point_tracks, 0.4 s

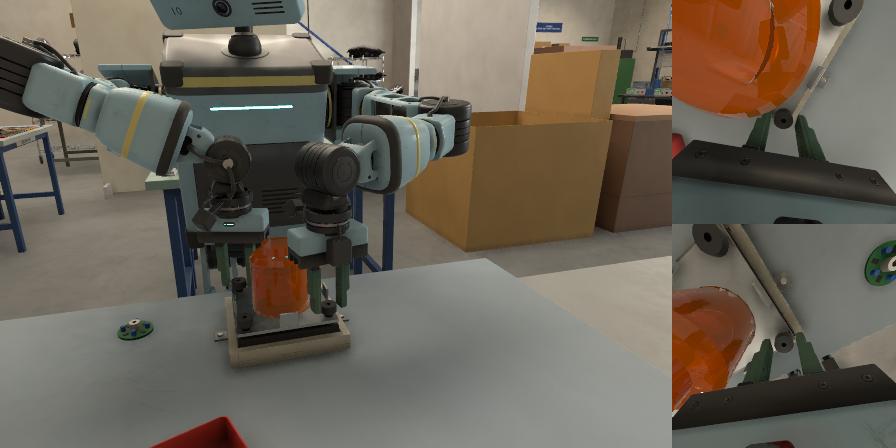R -169 94 778, 1 95 32, -100 0 5, 33. L -11 119 694, 1 95 31, 88 -15 45, 33. Base. Camera 404, -1 -95 -31
0: (231.5, 210.9, 0.740)
1: (252.6, 277.1, 0.777)
2: (222.5, 276.8, 0.780)
10: (326.9, 226.8, 0.656)
11: (342.8, 296.4, 0.705)
12: (312.2, 304.3, 0.682)
base: (0.000, 0.000, 0.000)

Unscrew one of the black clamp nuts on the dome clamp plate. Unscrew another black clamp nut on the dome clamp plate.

0: (231.2, 210.6, 0.740)
1: (240.4, 278.6, 0.771)
2: (234.7, 274.9, 0.786)
10: (326.1, 226.7, 0.656)
11: (333.9, 301.1, 0.690)
12: (321.5, 299.4, 0.697)
